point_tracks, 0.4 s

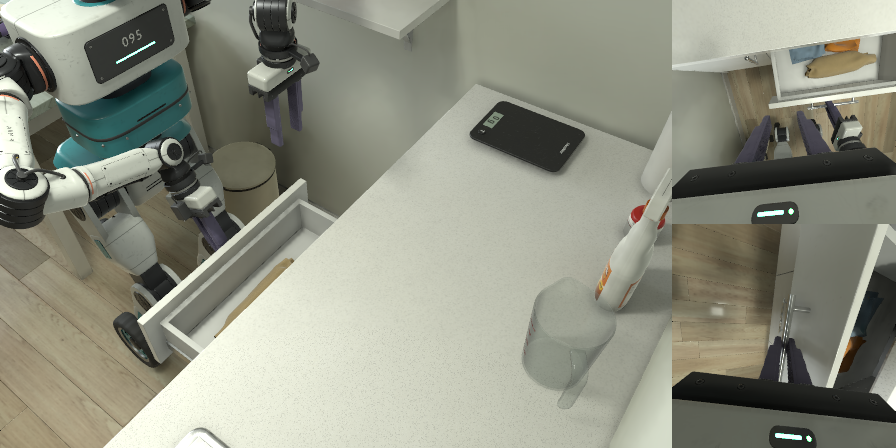R -245 64 1357, 40 80 45, 69 7 -72, 12. L -99 -186 1235, 2 68 73, -60 60 -53, 48. Base. Camera 1837, -3 -68 -74
0: (197.1, 208.1, 1.302)
1: (220.2, 251.3, 1.368)
2: (228.3, 252.7, 1.346)
10: (280.7, 79.8, 1.147)
11: (274.6, 139.3, 1.217)
12: (296.6, 121.8, 1.253)
base: (0.000, 0.000, 0.000)

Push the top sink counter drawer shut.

0: (207.6, 215.6, 1.294)
1: (235.0, 259.9, 1.347)
2: (239.8, 260.2, 1.332)
10: (280.9, 79.7, 1.147)
11: (274.8, 139.4, 1.217)
12: (296.7, 121.9, 1.253)
